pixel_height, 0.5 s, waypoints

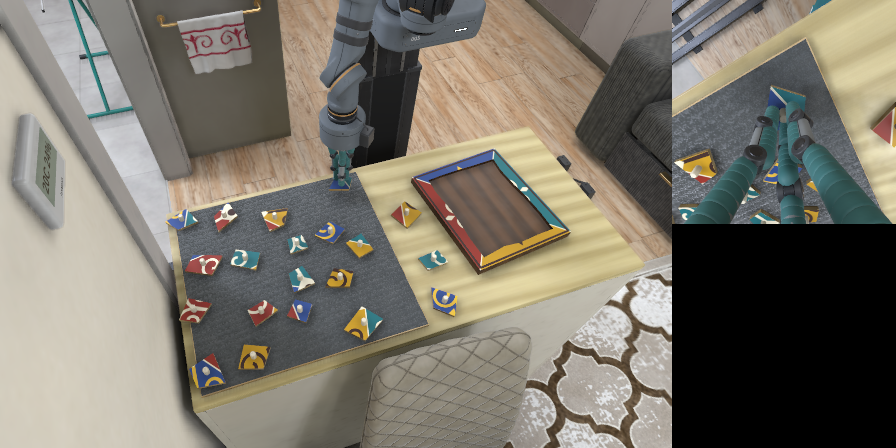R 14 856 773, 0 100 0, 85 0 53, 10. Base. Camera 921, 0 81 59, 100 0 0

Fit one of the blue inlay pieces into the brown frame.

R411160087501542500490
